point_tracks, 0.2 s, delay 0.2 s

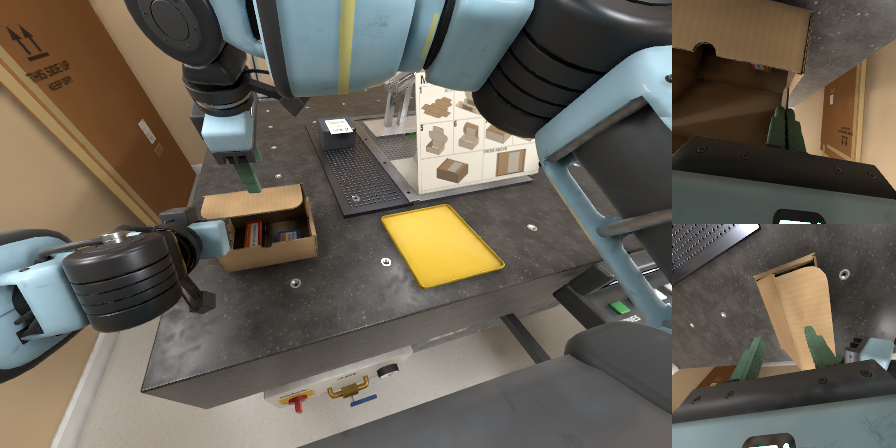R -137 -89 374, -6 48 88, 14 87 -47, 56. L -230 -1 410, -17 -25 95, -98 11 -15, 2. Base. Head -14 46. Camera 399, 0 -70 -72
0: (226.3, 100.5, 0.268)
1: (253.5, 152.8, 0.391)
2: (252.1, 187.7, 0.356)
10: (176.4, 245.3, 0.295)
11: (203.0, 223.3, 0.408)
12: (215.6, 222.0, 0.411)
base: (0.000, 0.000, 0.000)
head: (-0.251, 0.799)

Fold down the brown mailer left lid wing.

0: (221.1, 115.7, 0.284)
1: (247.6, 162.4, 0.407)
2: (248.2, 196.1, 0.371)
10: (174.9, 244.3, 0.296)
11: (198.8, 223.8, 0.408)
12: (218.2, 222.1, 0.413)
head: (-0.254, 0.797)
